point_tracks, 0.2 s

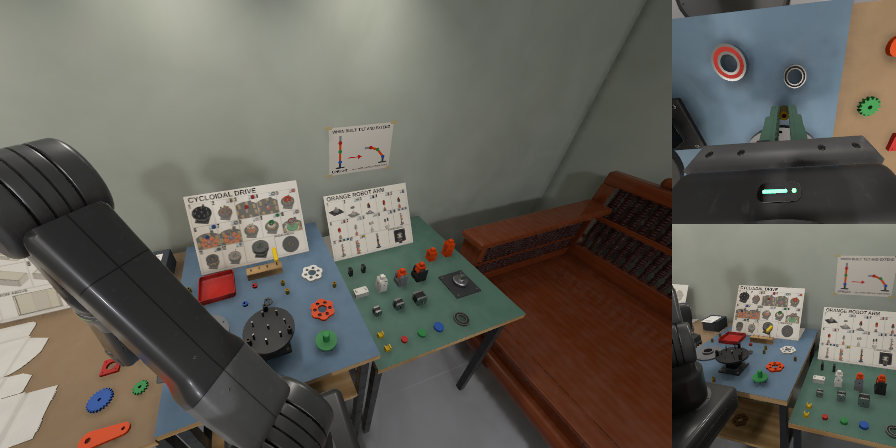R -375 382 688, 0 81 58, -94 19 -27, 13. Base. Camera 740, 0 -81 -58
0: (177.8, 342.4, 0.618)
1: (200.4, 364.9, 0.692)
2: (186.8, 369.1, 0.683)
base: (0.000, 0.000, 0.000)

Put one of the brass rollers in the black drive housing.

0: (182.0, 331.8, 0.611)
1: (201.7, 356.5, 0.684)
2: (193.4, 358.9, 0.679)
